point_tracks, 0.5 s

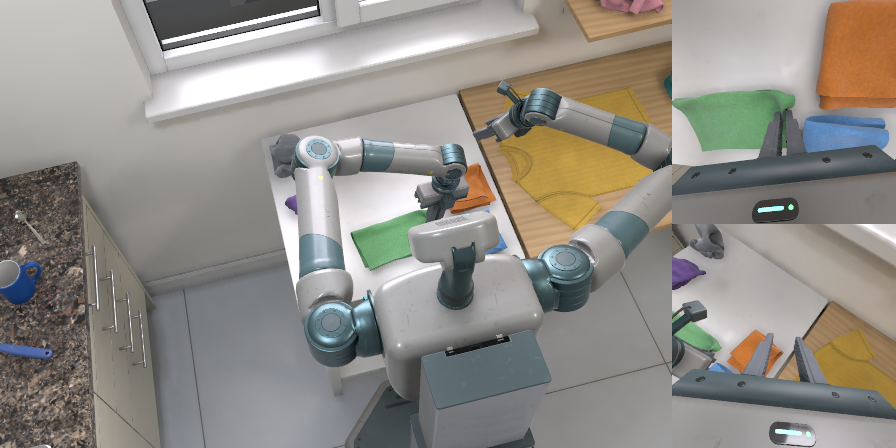R 388 -246 1956, -32 8 94, 73 -61 31, 40. L 260 -3 2022, -7 57 82, 94 -24 25, 8. Base. Camera 2536, -8 -52 -85
0: (508.7, 119.1, 1.843)
1: (476.1, 135.4, 1.947)
2: (491.4, 122.5, 1.965)
10: (439.6, 195.3, 1.924)
11: (436.0, 220.7, 2.026)
12: (426.8, 223.2, 2.019)
base: (0.000, 0.000, 0.000)

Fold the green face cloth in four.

0: (508.7, 119.0, 1.843)
1: (476.0, 135.4, 1.947)
2: (491.4, 122.4, 1.965)
10: (437.7, 193.5, 1.913)
11: (435.1, 218.7, 2.015)
12: (426.3, 221.3, 2.009)
